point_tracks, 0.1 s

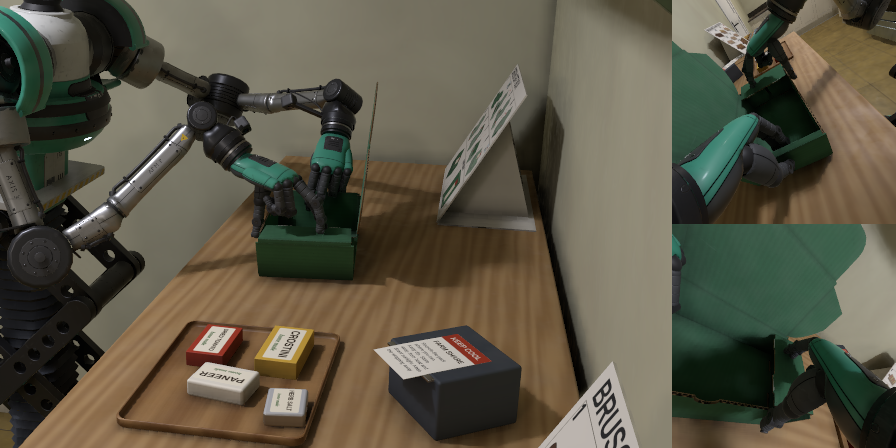R -79 6 1410, 18 96 22, 93 -9 -36, 96, tips 15 -12 123, 23 106 124, 6 106 125, -10 40 66, -21 39 59. L -42 -36 1611, -20 94 27, 1 -27 96, 4, tips 16 -34 123, 23 -53 123, 6 -53 123, -10 -43 56, -22 -42 51. Base. Camera 533, 2 -95 -32
0: (272.5, 155.9, 1.383)
1: (255.7, 230.1, 1.431)
2: (319.5, 223.6, 1.389)
3: (0.015, -0.012, 0.123)
4: (0.023, 0.106, 0.124)
5: (0.006, 0.106, 0.125)
6: (-0.010, 0.040, 0.066)
7: (-0.021, 0.039, 0.059)
10: (325.7, 142.3, 1.579)
11: (313.0, 202.3, 1.623)
12: (312.6, 205.6, 1.599)
13: (0.016, -0.034, 0.123)
14: (0.023, -0.053, 0.123)
15: (0.006, -0.053, 0.123)
16: (-0.010, -0.043, 0.056)
17: (-0.022, -0.042, 0.051)
base: (0.000, 0.000, 0.000)

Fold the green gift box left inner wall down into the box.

0: (274.9, 160.1, 1.383)
1: (256.2, 233.5, 1.432)
2: (320.4, 228.7, 1.391)
3: (0.016, -0.011, 0.123)
5: (0.008, 0.104, 0.126)
10: (326.2, 151.0, 1.575)
11: (313.3, 209.9, 1.623)
12: (312.9, 213.3, 1.604)
13: (0.016, -0.042, 0.121)
14: (0.023, -0.051, 0.123)
15: (0.006, -0.051, 0.122)
17: (-0.021, -0.041, 0.052)
